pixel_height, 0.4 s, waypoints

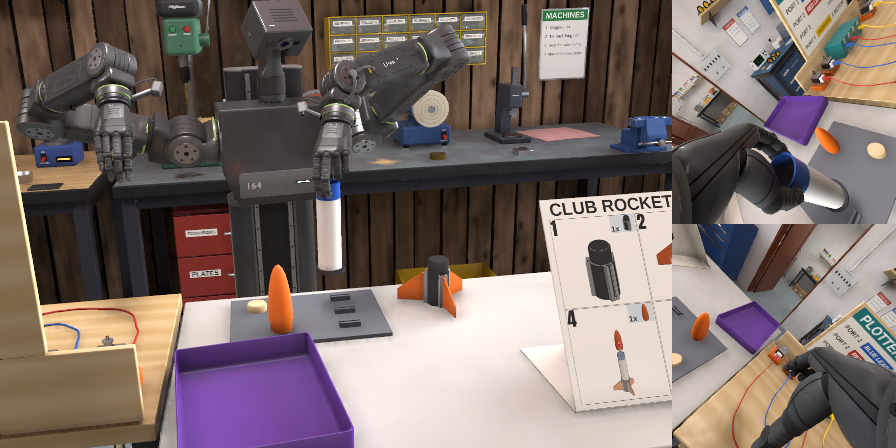R -380 247 1188, 0 100 0, 22 0 -98, 81, tips 13 -10 103, 18 89 104, 3 90 105, -11 90 102, -24 88 86. L -26 294 1192, 0 100 0, 22 0 98, 34, tips 12 -15 104, 20 -61 105, 4 -62 105, -9 -35 48, -18 -34 44. Base. Camera 533, -1 29 96, 100 3 0

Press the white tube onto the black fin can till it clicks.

R127168287500500500500t500500500i500500500m500500500r500500500 L416166270500500499485t502470490i498515496m500516495r500500500l500500500 B500500500
